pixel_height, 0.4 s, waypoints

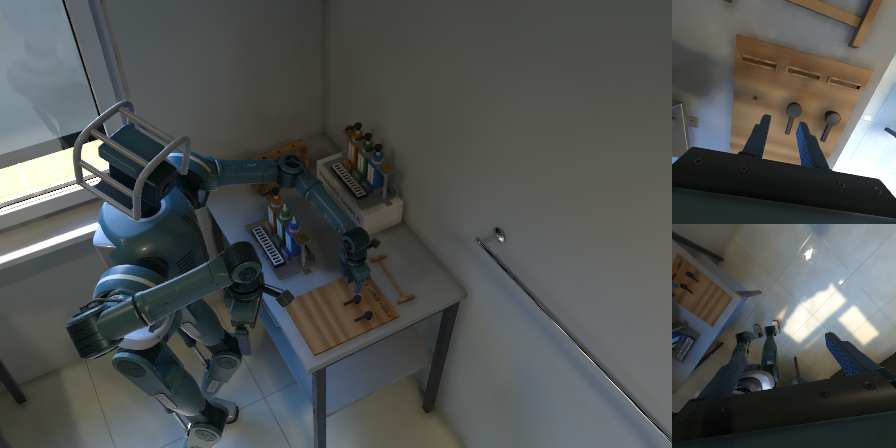R -166 1123 780, 0 100 0, -11 0 -99, 110. L 70 1560 1240, -1 100 0, 48 1 -88, 37. Base. Camera 1640, 1 72 69, 100 -1 0

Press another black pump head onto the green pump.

R251325518 L356292055500500499500
